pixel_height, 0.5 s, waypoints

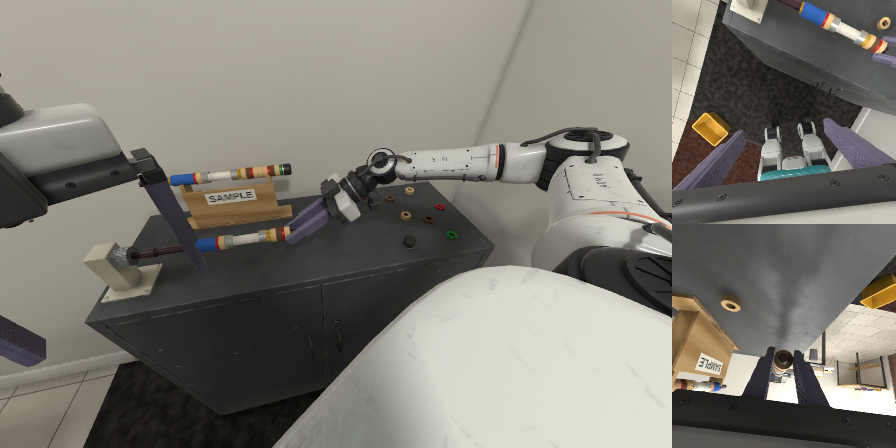R -106 373 405, -80 57 -18, 22 0 -97, 30. L -214 207 129, 0 100 0, 72 0 70, 128. Head -44 40. Camera 456, 0 65 76, 100 0 0

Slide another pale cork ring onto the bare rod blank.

R294228093502498497518 L124296249 E500500
